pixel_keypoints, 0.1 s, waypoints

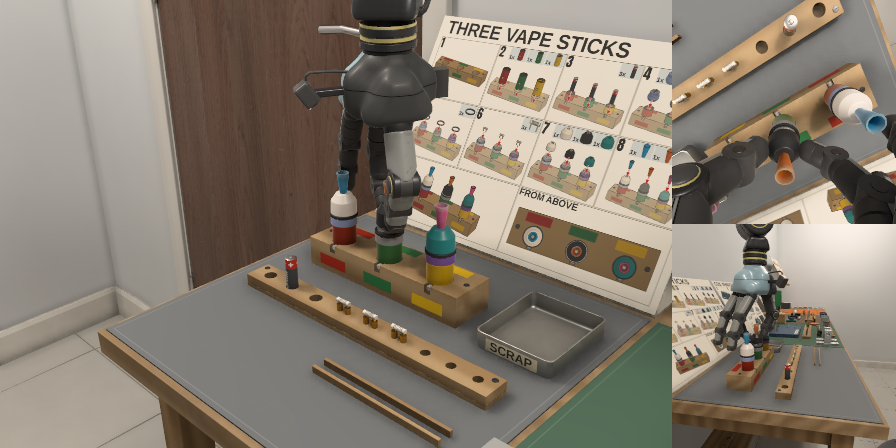R 62 -23 863, 4 91 42, -18 -41 89, 26, tips 0 -26 176, 30 94 176, 0 24 178, -30 95 176. Camera 448, -3 -91 -42

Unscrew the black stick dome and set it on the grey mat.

R553274484557438493551424478t500508498i500500500m500488496r500500500
